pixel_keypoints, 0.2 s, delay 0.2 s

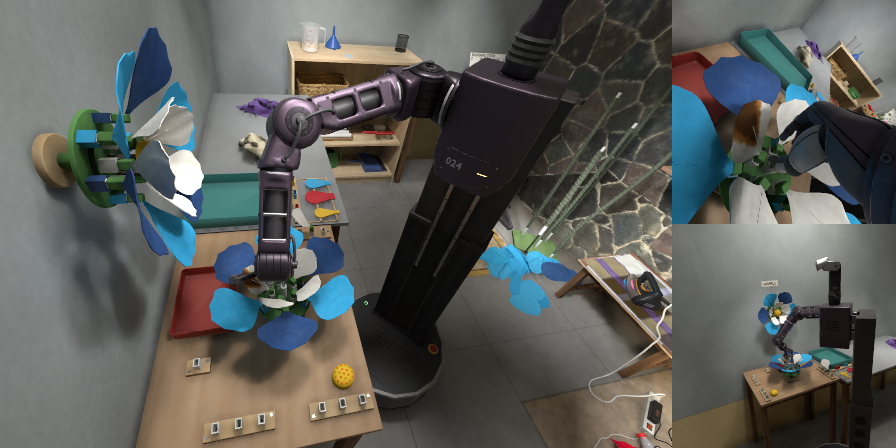R -166 134 759, -9 71 70, -19 -70 68, 15, tips 13 20 105, 13 58 105, 5 36 63, -8 34 56, -18 33 50. Base. Camera 809, 10 -71 -70

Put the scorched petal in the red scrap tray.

R432542525434597518433576525t500500500i501500500m500500499r500500500l500499500 B500500500
